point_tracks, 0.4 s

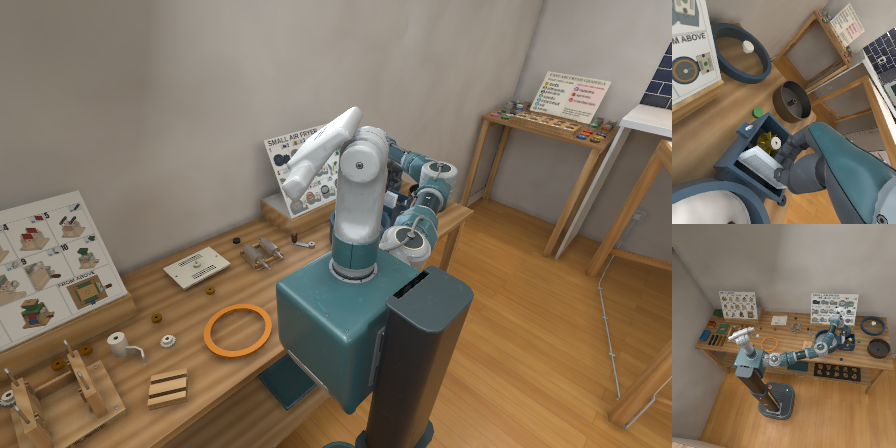R 195 -136 1371, 0 92 38, 67 -28 69, 3, tips 14 39 125, 23 57 125, 7 57 125, -10 43 56, -22 42 51. Base. Camera 815, 5 -83 -55
0: (387.2, 157.1, 1.326)
1: (383.7, 188.6, 1.364)
2: (387.0, 187.3, 1.379)
3: (0.014, 0.039, 0.125)
4: (0.023, 0.057, 0.125)
5: (0.007, 0.057, 0.125)
6: (-0.010, 0.043, 0.056)
7: (-0.022, 0.042, 0.051)
base: (0.000, 0.000, 0.000)

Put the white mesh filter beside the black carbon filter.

0: (383.4, 160.3, 1.316)
1: (382.3, 191.2, 1.364)
2: (385.3, 189.6, 1.376)
3: (0.015, 0.056, 0.119)
4: (0.022, 0.049, 0.122)
5: (0.006, 0.047, 0.122)
7: (-0.021, 0.041, 0.051)
